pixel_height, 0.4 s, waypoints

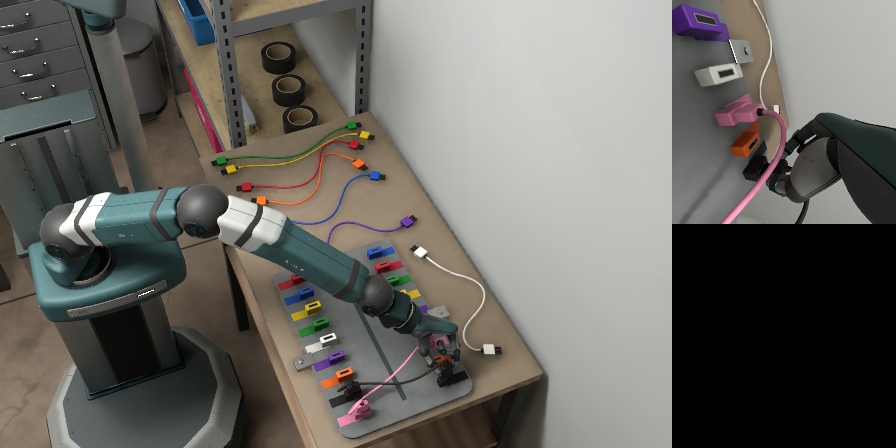R 219 1371 784, 25 80 -54, 91 0 41, 10, tips 15 30 123, 18 65 125, 6 46 63. Base. Camera 1434, 0 76 65, 100 0 0

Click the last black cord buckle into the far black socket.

R444366058500500501490t505530488i502471487m500500500 B500500500
